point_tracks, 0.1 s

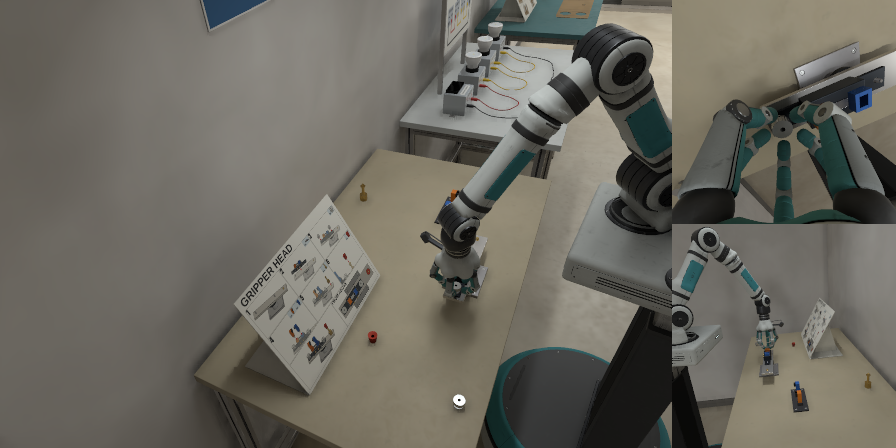R 312 154 1188, 18 64 75, 97 3 -25, 35, tips 0 -26 146, 24 -8 146, 15 21 147, -15 21 147, -24 -8 147. Base. Camera 1004, -9 -76 -64
0: (456.4, 255.5, 1.098)
1: (444.4, 281.8, 1.195)
2: (466.5, 283.2, 1.181)
3: (0.000, -0.026, 0.146)
4: (0.024, -0.008, 0.146)
5: (0.015, 0.021, 0.147)
6: (-0.015, 0.021, 0.147)
7: (-0.024, -0.008, 0.147)
base: (0.000, 0.000, 0.000)

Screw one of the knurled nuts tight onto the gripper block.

0: (456.3, 256.9, 1.100)
1: (444.5, 286.0, 1.191)
2: (465.7, 281.0, 1.190)
3: (0.000, -0.026, 0.147)
6: (-0.016, 0.022, 0.147)
